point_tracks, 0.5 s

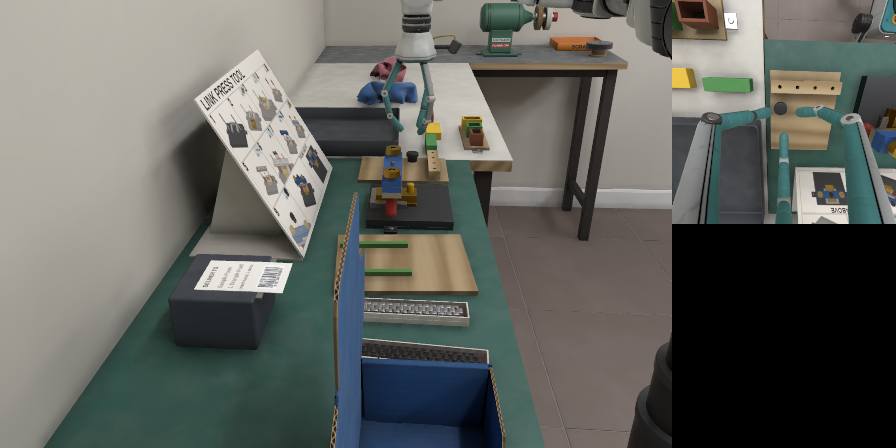R 171 -215 1344, 2 91 42, -57 36 -74, 42, tips 0 -28 199, 23 13 199, -23 13 199. Base. Camera 480, -2 -90 -43
0: (414.0, 70.5, 1.293)
1: (418.9, 122.2, 1.367)
2: (405.7, 129.0, 1.321)
3: (0.000, -0.028, 0.199)
4: (0.023, 0.013, 0.199)
5: (-0.023, 0.013, 0.199)
base: (0.000, 0.000, 0.000)

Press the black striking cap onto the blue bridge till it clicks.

0: (414.0, 85.6, 1.314)
1: (418.8, 135.5, 1.388)
2: (405.7, 142.9, 1.343)
4: (0.024, 0.013, 0.199)
5: (-0.024, 0.013, 0.199)
